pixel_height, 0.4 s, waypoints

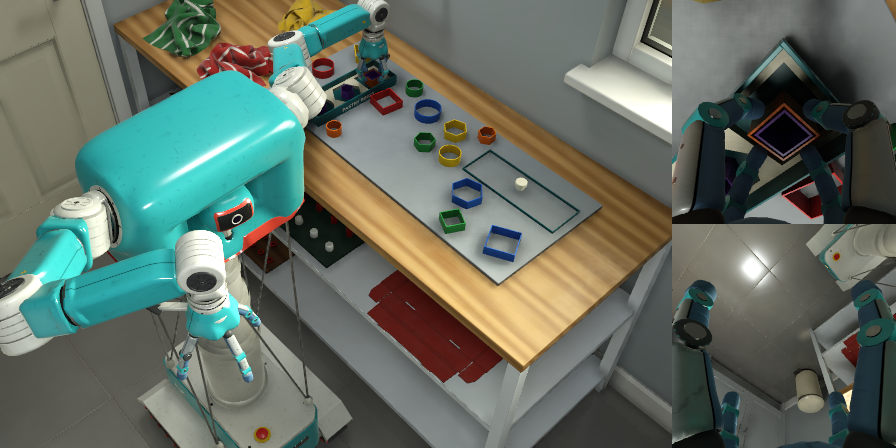R -202 1071 696, 0 100 0, 74 0 67, 126, tips 0 -73 123, 72 0 123, 0 72 123, -72 0 123. L 84 1414 1841, 1 100 -1, 76 0 65, 47, tips 0 30 123, 30 0 123, 0 -30 123, -30 0 123. Base. Camera 1459, -1 75 67, 100 2 0

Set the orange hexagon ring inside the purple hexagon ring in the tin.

R219346387t500500500 L376067071500495500507t500504500i504500500m500497500r496500500 B500500500
